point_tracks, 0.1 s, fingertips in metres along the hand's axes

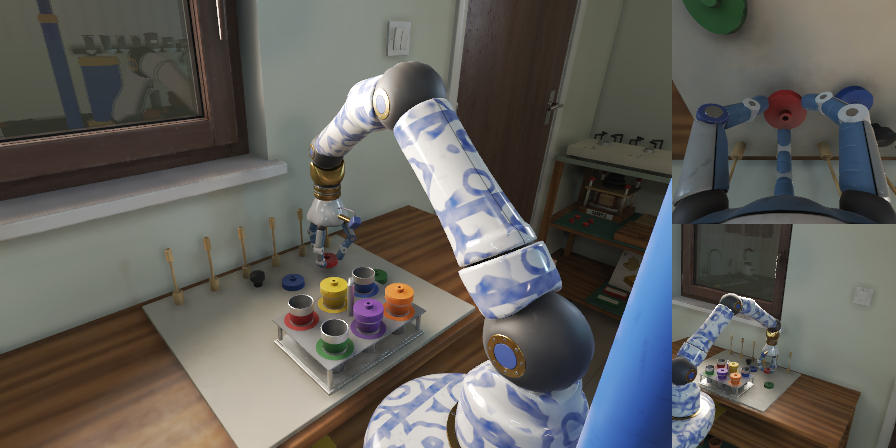R -20 75 965, -1 91 41, -98 7 -18, 43, tips 0 -28 146, 27 15 146, -26 15 146. Base. Camera 522, 0 -91 -42
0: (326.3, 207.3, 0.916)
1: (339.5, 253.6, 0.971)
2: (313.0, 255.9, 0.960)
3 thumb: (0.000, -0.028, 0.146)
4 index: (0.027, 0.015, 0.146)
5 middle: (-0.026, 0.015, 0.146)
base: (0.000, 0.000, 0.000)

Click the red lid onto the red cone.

0: (322.5, 196.4, 0.875)
1: (333.9, 245.6, 0.929)
2: (312.7, 247.6, 0.920)
3 thumb: (0.000, -0.011, 0.139)
4 index: (0.004, 0.002, 0.135)
5 middle: (-0.003, 0.002, 0.135)
